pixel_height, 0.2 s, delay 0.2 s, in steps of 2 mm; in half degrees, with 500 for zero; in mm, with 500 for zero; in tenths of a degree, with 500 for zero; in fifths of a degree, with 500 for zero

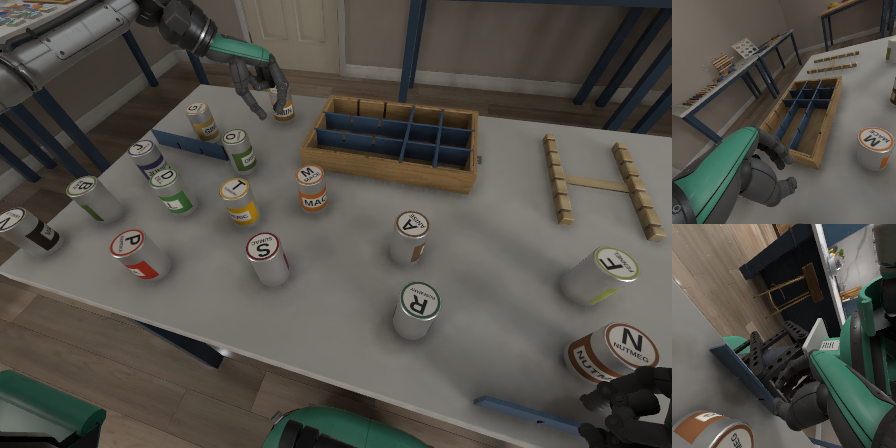R 235 350 24, -42 89 15, -28 3 -96, 11, tips 16 35 123, 23 61 125, 6 61 124, -10 40 65, -22 39 59. L -140 301 508, 16 97 -17, -87 6 -50, 17, tips 15 -31 125, 23 -62 125, 6 -63 125, -10 -40 66, -22 -39 59. Base. Head 17 43. Camera 1244, -4 79 61, 100 5 0

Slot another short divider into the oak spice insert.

R599417447500500500506t500496501i500502501m500502501r500500501l500500500 L228108470491467496500t500500500i500500500m500500500r500500499l500500500 B500500500 E499499
